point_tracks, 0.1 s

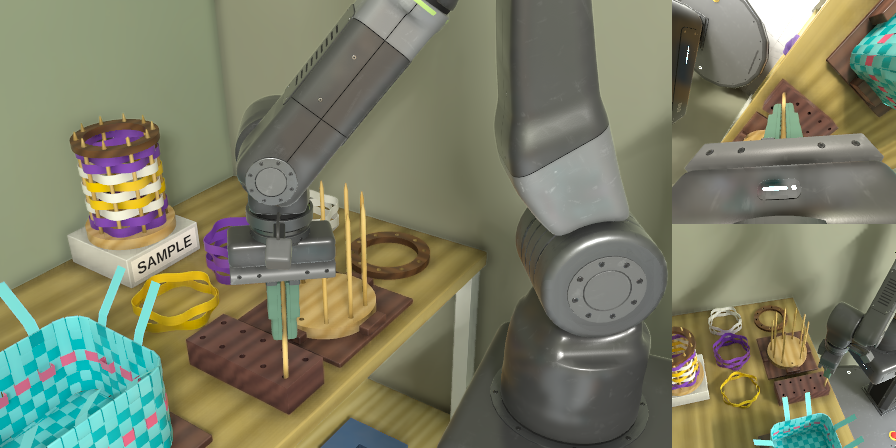R -58 115 855, 0 88 47, -99 7 -13, 5. Camera 613, -4 -88 -47
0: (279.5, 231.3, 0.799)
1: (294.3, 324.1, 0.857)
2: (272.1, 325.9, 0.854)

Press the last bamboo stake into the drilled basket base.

0: (278.5, 219.2, 0.792)
1: (291.5, 313.7, 0.850)
2: (273.6, 315.2, 0.847)
